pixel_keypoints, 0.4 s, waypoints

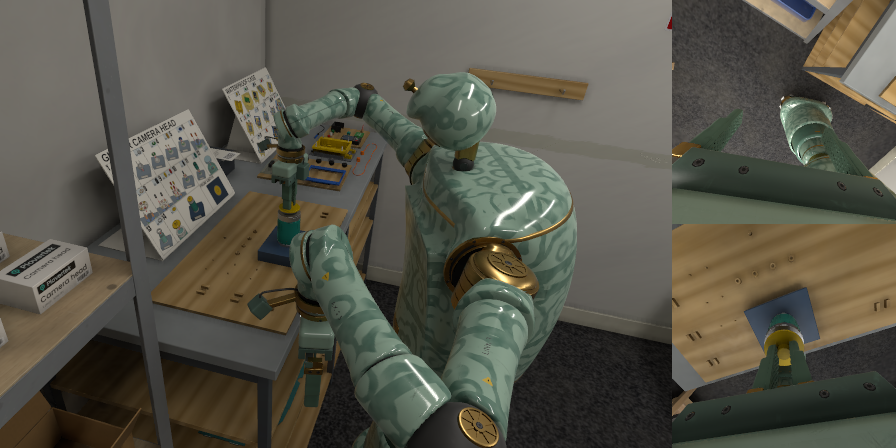R -120 -55 1216, -8 86 50, 36 -45 82, 16. L -36 224 741, -8 86 50, -1 -50 87, 110. Base. Camera 1586, 8 -86 -50

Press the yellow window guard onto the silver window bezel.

R454406503451473505455466500 L481623500 B500500500
